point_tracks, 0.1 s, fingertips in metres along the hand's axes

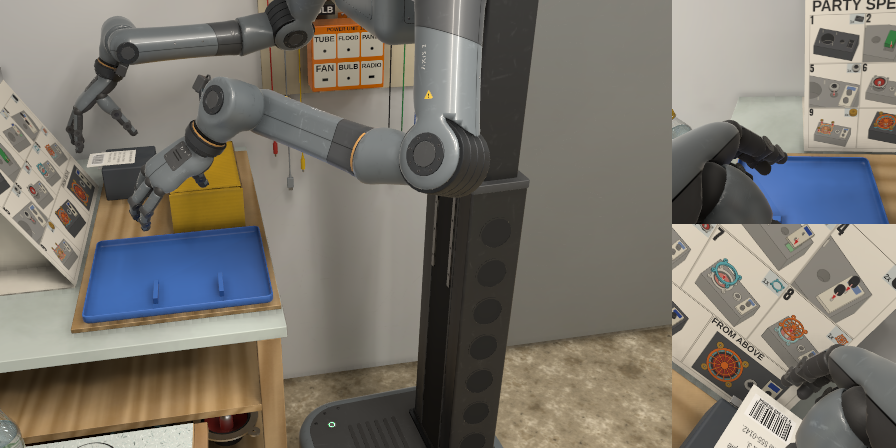R -500 -187 1538, 21 83 51, -96 28 -5, 96, tips 17 -13 122, 29 106 123, 6 107 124, -18 107 121. L -277 -48 1184, -12 52 85, 83 -41 37, 96, tips 17 13 122, 29 -105 124, 6 -107 125, -18 -107 121. Base. Camera 1490, -1 -88 -47
0: (82.7, 85.2, 1.477)
1: (130.6, 129.7, 1.541)
2: (78.4, 144.1, 1.535)
3 thumb: (0.017, -0.013, 0.122)
4 index: (0.029, 0.106, 0.123)
5 middle: (0.006, 0.107, 0.124)
6 ring: (-0.018, 0.107, 0.121)
10: (163.6, 150.6, 1.082)
11: (200.8, 180.7, 1.206)
12: (136.7, 208.0, 1.162)
13 thumb: (0.017, 0.013, 0.122)
14 index: (0.029, -0.105, 0.124)
15 middle: (0.006, -0.107, 0.125)
16 ring: (-0.018, -0.107, 0.121)
base: (0.000, 0.000, 0.000)

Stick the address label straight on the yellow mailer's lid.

0: (84.1, 93.4, 1.487)
1: (131.6, 137.0, 1.552)
2: (79.7, 151.7, 1.544)
3 thumb: (0.017, -0.013, 0.121)
4 index: (0.029, 0.106, 0.124)
13 thumb: (0.017, 0.014, 0.122)
14 index: (0.029, -0.106, 0.124)
15 middle: (0.006, -0.106, 0.125)
